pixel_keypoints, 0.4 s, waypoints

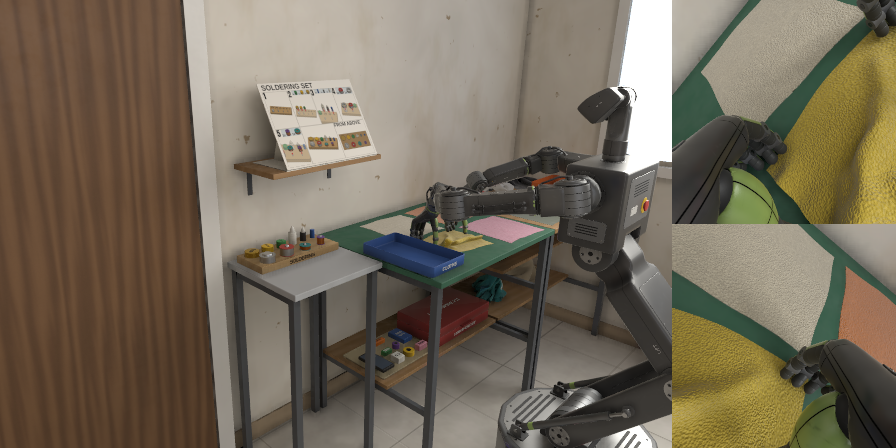R 485 23 2152, 10 98 18, -56 -9 83, 72, tips 15 4 125, 21 91 126, 4 91 125, -13 90 121, -27 91 108. L 347 65 2027, 6 98 19, 47 13 -87, 72, tips 15 -4 125, 20 -93 125, 5 -89 125, -13 -89 121, -28 -92 108. Base. Camera 711, 0 -95 -31

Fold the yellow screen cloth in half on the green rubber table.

R617459500628505497610501502t500501500i501503499m499504501r500500500l500500500 L589473499599523496582517501t500500500i500502500m500497501r500500500l500500500 B500500500
